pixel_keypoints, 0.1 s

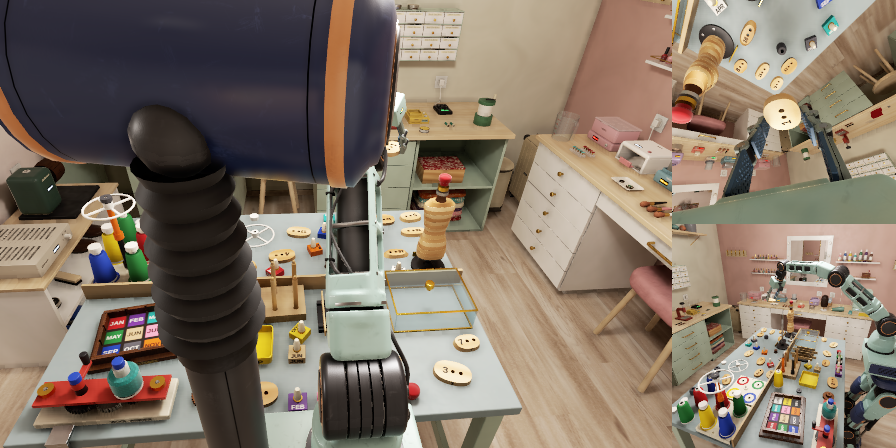R 156 -227 1155, 24 43 87, -87 -30 39, 55. Base. Camera 1683, 3 -82 -57

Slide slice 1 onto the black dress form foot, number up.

R545333487565382481546372485 B500500500
